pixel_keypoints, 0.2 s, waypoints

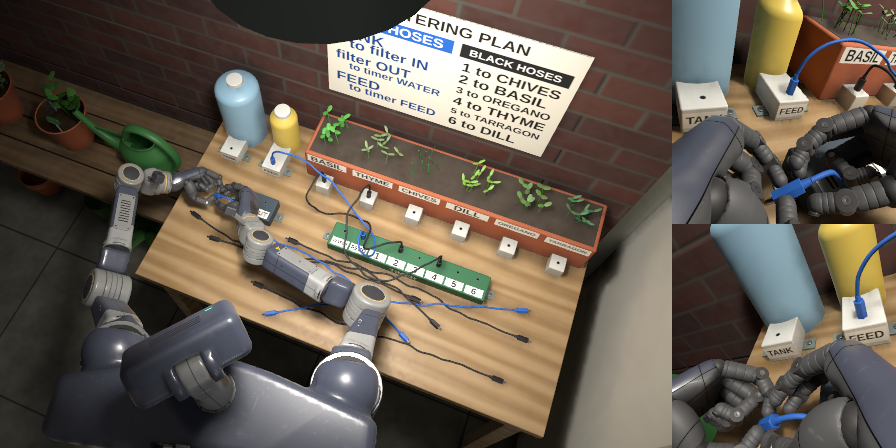R -303 -72 1641, -78 -14 62, 46 -79 40, 21, tips 15 29 125, 24 65 125, 6 65 126, -10 40 66, -22 39 59. L -318 -72 1663, 68 62 38, -51 78 -36, 1, tips 18 -35 106, 18 -57 108, 7 -45 63, -10 -43 56, -22 -42 51. Base. Camera 2372, -2 -42 -91

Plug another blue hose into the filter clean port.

R417467501383466502389452500t500500500i500500500m500500500r500500500l500500500 L348416500381462501384457499t501494497i501506497m500500500r500500501l500500500 B500500500
